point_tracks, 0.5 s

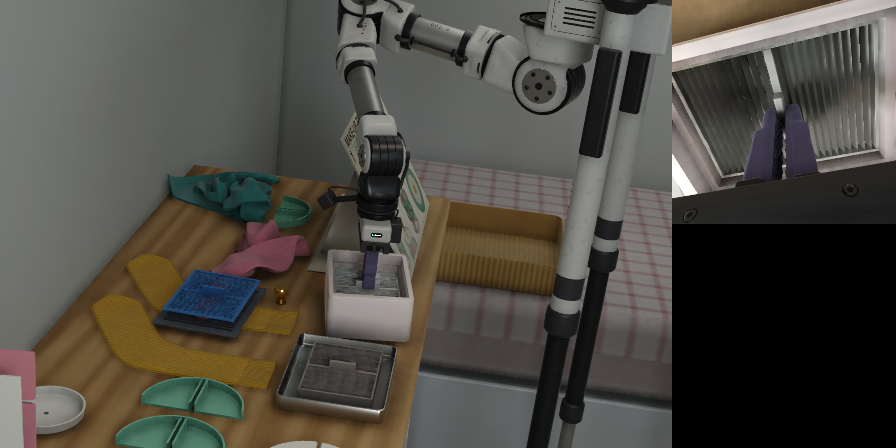R 55 95 1902, -9 92 38, -2 -38 92, 5. Base. Camera 870, 8 -92 -38
0: (374.8, 213.5, 1.856)
1: (367.9, 282.0, 1.890)
2: (367.3, 275.6, 1.914)
base: (0.000, 0.000, 0.000)

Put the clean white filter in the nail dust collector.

0: (374.5, 217.4, 1.859)
1: (367.8, 288.6, 1.882)
2: (366.6, 276.5, 1.927)
